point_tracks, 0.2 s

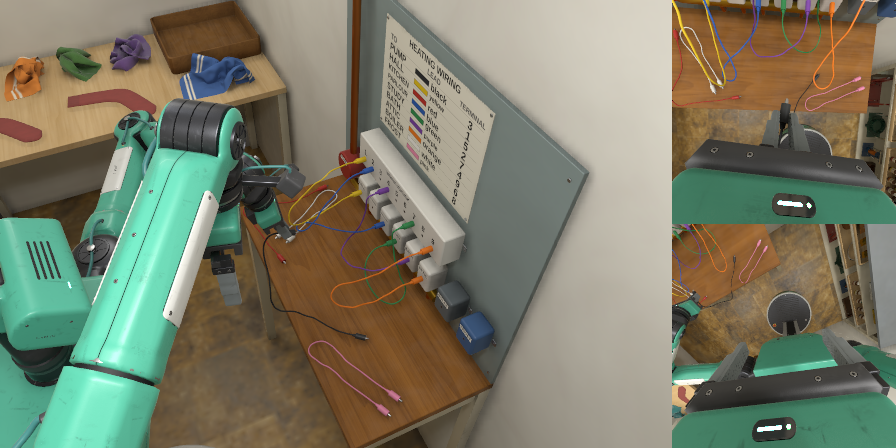R -139 47 734, 0 67 74, 16 73 -66, 110. L -119 15 1288, 35 54 77, 29 71 -64, 14. Base. Camera 2110, -1 -67 -74
0: (214.9, 194.5, 0.645)
1: (228.2, 222.8, 0.777)
2: (231.4, 299.1, 0.691)
10: (260.4, 199.6, 1.196)
11: (285.3, 234.5, 1.277)
12: (281.9, 224.1, 1.299)
base: (0.000, 0.000, 0.000)

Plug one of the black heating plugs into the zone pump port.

0: (214.8, 194.5, 0.645)
1: (228.2, 222.7, 0.777)
2: (231.5, 299.1, 0.691)
10: (251.0, 183.0, 1.197)
11: (277.7, 214.1, 1.285)
12: (274.8, 208.3, 1.298)
